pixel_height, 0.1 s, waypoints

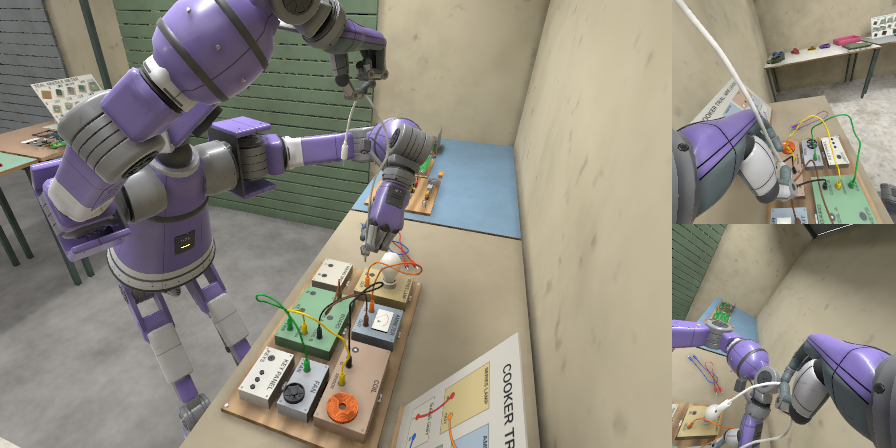R 50 138 658, 26 95 18, 67 -31 67, 0, tips 18 38 107, 19 51 108, 6 44 64, -10 42 57. L 55 420 627, -37 93 4, 6 -2 100, 13, tips 17 -27 107, 17 -67 108, 6 -43 74, -10 -40 66. Base. Camera 694, 0 50 86, 100 -1 0

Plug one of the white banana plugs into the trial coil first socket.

R364096555500501500500t500506497i501495497m500500500r500499501 L363246274500500500496t500495500i500504500m500500500r500499499 B500500500
